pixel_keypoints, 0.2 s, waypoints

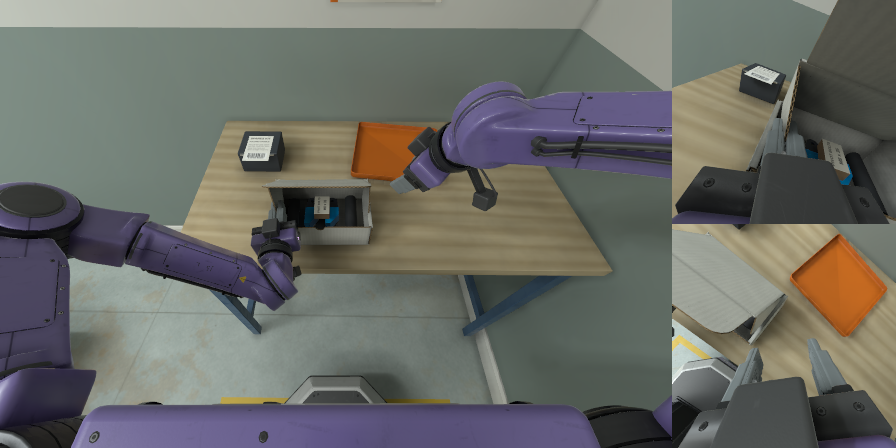R 141 -96 513, -19 7 98, 67 -72 18, 60. L -138 -38 644, -11 -73 68, 98 -18 -4, 6. Base. Head 0 54. Camera 601, 0 -58 -81

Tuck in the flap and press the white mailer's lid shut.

R601364474556436473576388482 L440534502446474502439476501 B500500500
